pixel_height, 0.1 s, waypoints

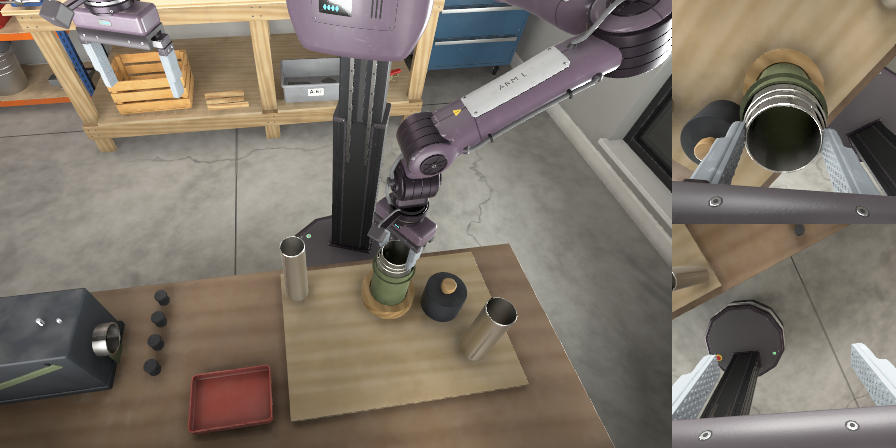R -308 363 577, 0 100 0, -97 0 22, 110. L 136 660 454, 0 100 0, -67 0 74, 63. Base. Camera 860, 1 78 62, 100 -2 0

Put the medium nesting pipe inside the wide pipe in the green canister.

R142082497500500500500 L396252195500499500490 B500500500
